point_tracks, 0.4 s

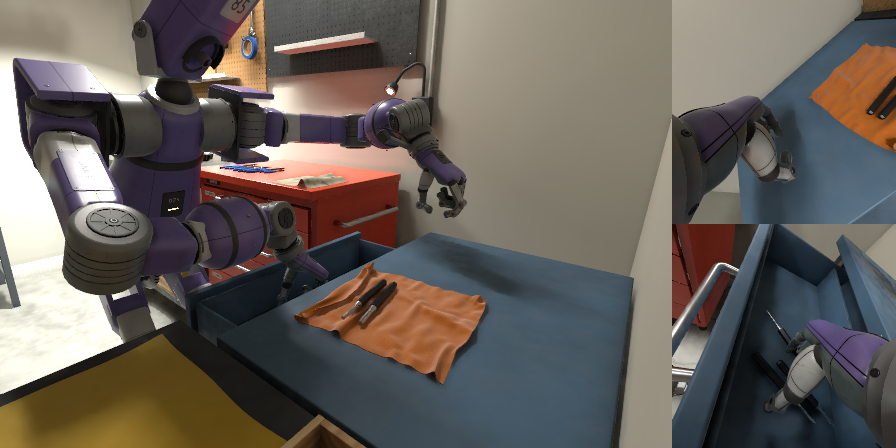R -75 181 805, -17 97 19, 85 5 52, 57, tips 15 -3 124, 15 96 126, 6 44 74, -10 40 66. L 211 -15 746, -1 96 28, -66 -22 72, 15, tips 17 -25 106, 17 -68 108, 7 -44 75, -10 -40 66. Base. Camera 1156, 1 -96 -28
0: (309.8, 252.8, 0.782)
1: (285.2, 305.1, 0.785)
2: (316.5, 302.7, 0.825)
3: (0.015, -0.003, 0.124)
4: (0.015, 0.096, 0.126)
5: (0.006, 0.044, 0.074)
6: (-0.010, 0.040, 0.066)
10: (442.9, 157.3, 0.712)
11: (429.8, 214.2, 0.759)
12: (444.6, 217.7, 0.733)
13: (0.017, -0.025, 0.106)
14: (0.017, -0.068, 0.108)
15: (0.007, -0.044, 0.075)
16: (-0.010, -0.040, 0.066)
base: (0.000, 0.000, 0.000)

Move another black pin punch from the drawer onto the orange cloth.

0: (315.3, 253.0, 0.781)
1: (290.3, 304.9, 0.786)
2: (321.8, 303.0, 0.824)
3: (0.016, -0.002, 0.124)
4: (0.015, 0.096, 0.125)
10: (442.9, 157.3, 0.712)
11: (429.7, 214.2, 0.759)
12: (444.7, 217.8, 0.733)
